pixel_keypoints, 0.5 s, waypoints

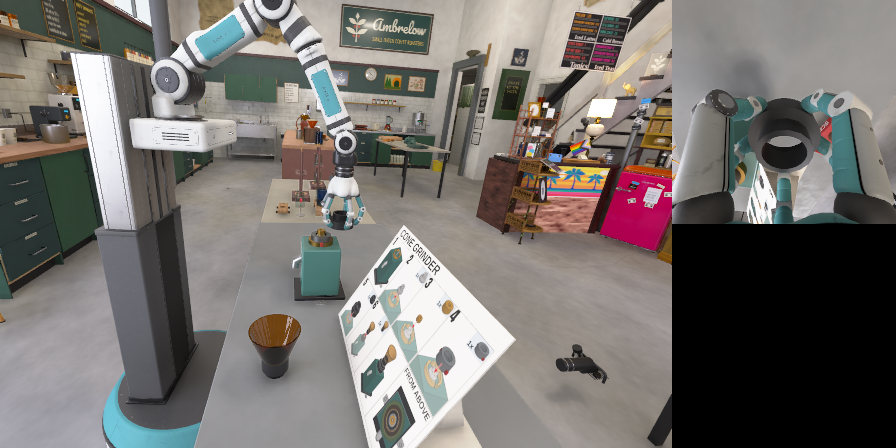R 17 -11 1032, -5 94 34, 84 23 -49, 75, tips 0 -45 146, 43 -14 146, 27 37 146, -27 37 146, -43 -13 146. Base. Camera 521, 6 -94 -33

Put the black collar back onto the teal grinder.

R495422401480479390507483419t500524491i468511487m480473487r520472486l533508487 B500500500
